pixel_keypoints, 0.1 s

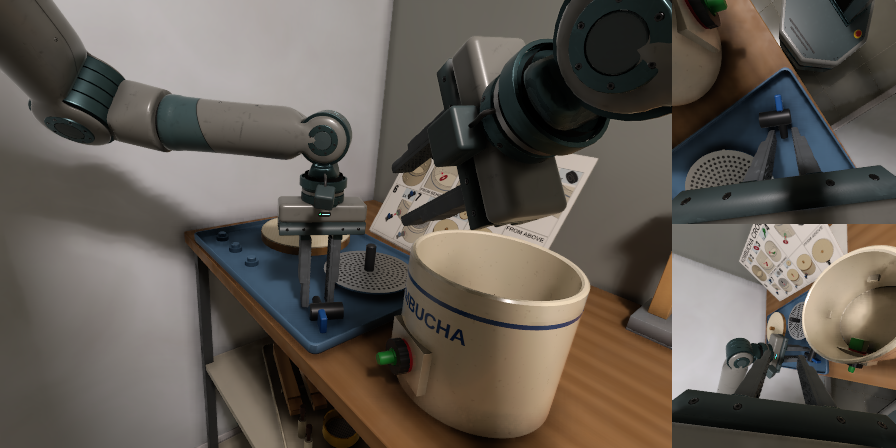R 81 -36 412, -26 21 94, 15 97 -17, 48. L -31 120 627, -7 94 34, -98 1 -21, 29. Base. Camera 355, 6 -94 -35

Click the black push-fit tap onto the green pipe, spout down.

L483506499473607505486607495 B500500500
